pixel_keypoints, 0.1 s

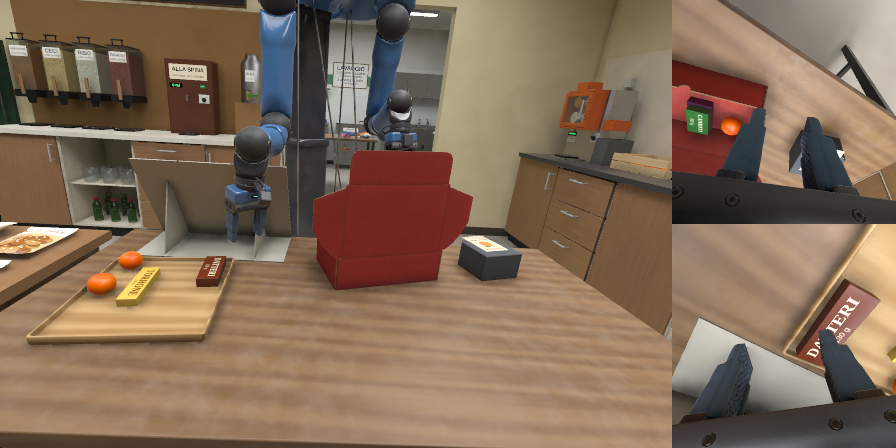R -223 21 852, -19 88 43, -70 19 -69, 62. L 215 -169 1126, 5 100 8, 92 -8 39, 34. Base. Camera 424, 6 -95 -32

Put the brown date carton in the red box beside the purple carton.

R391458444407523445371529467 L563366499571421500557422500 B500500500
